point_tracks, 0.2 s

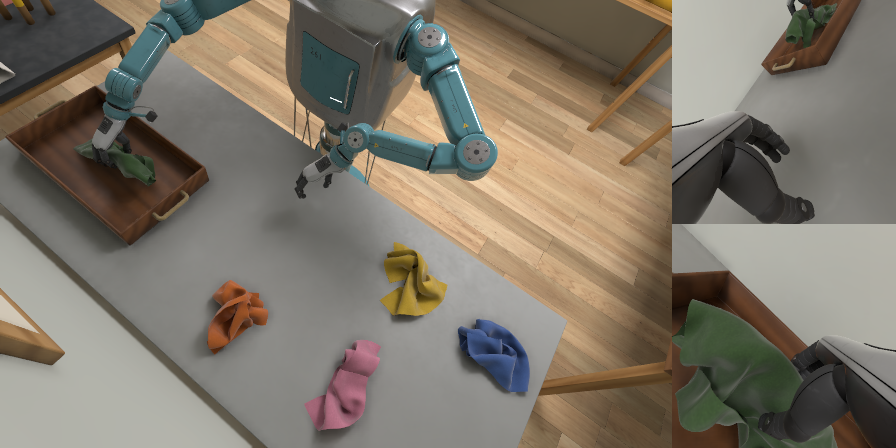R -637 -188 1066, -16 52 84, -58 64 -50, 31, tips 16 20 125, 21 65 126, 4 67 126. L -64 -105 1068, -12 47 87, 90 -32 30, 60, tips 15 -9 125, 21 -85 126, 4 -84 126. Base. Camera 1792, 12 -47 -87
0: (101.8, 128.5, 0.965)
1: (125.0, 154.0, 1.079)
2: (109.5, 163.6, 1.053)
3: (0.016, 0.020, 0.125)
4: (0.021, 0.065, 0.126)
5: (0.004, 0.067, 0.126)
10: (316.3, 161.7, 0.964)
11: (325.5, 183.2, 1.081)
12: (300.4, 191.2, 1.056)
13: (0.015, -0.009, 0.125)
14: (0.021, -0.085, 0.126)
15: (0.004, -0.084, 0.126)
base: (0.000, 0.000, 0.000)

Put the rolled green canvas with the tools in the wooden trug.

0: (104.0, 129.3, 0.969)
1: (124.6, 156.0, 1.079)
2: (113.7, 162.7, 1.061)
3: (0.016, 0.034, 0.122)
4: (0.021, 0.059, 0.124)
5: (0.005, 0.061, 0.125)
10: (316.3, 161.6, 0.964)
11: (325.6, 183.1, 1.081)
12: (300.4, 191.1, 1.056)
